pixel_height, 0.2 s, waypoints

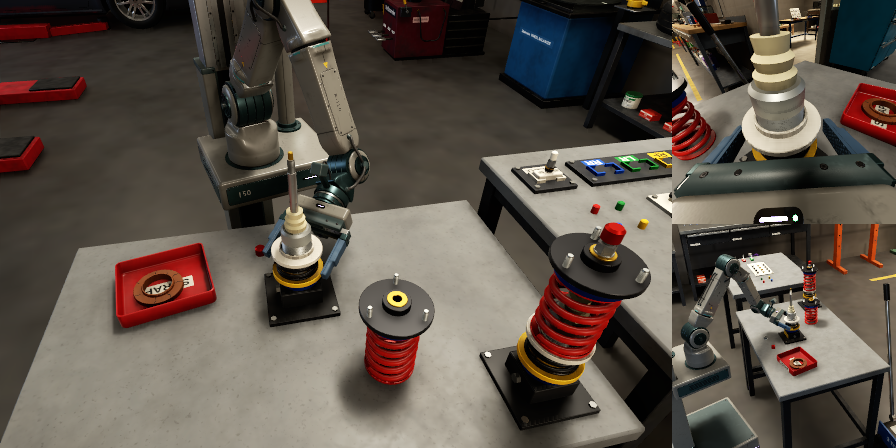R -70 524 562, -42 38 -82, -89 -1 45, 109. Base. Camera 618, 0 62 79, 100 0 0

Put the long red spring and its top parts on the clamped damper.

R306246100500500500500 B500500500
